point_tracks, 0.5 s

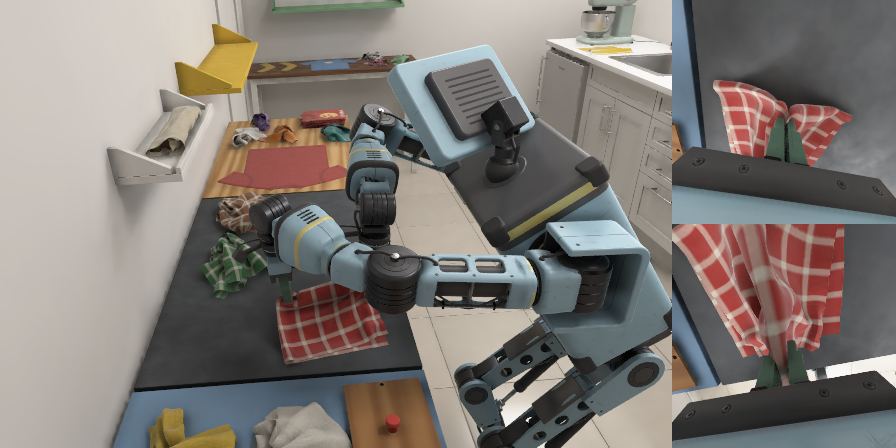R 74 150 1246, -6 88 48, -9 -48 87, 12. L -109 162 1234, 12 88 46, -9 -46 89, 2. Base. Camera 1600, -4 -88 -46
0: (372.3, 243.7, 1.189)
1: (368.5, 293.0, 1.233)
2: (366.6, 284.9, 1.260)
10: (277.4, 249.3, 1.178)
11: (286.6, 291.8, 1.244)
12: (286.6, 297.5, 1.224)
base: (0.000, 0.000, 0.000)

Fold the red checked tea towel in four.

0: (368.9, 223.3, 1.172)
1: (364.6, 273.4, 1.217)
2: (362.0, 267.2, 1.239)
10: (269.5, 227.5, 1.140)
11: (279.9, 272.3, 1.206)
12: (280.8, 277.4, 1.188)
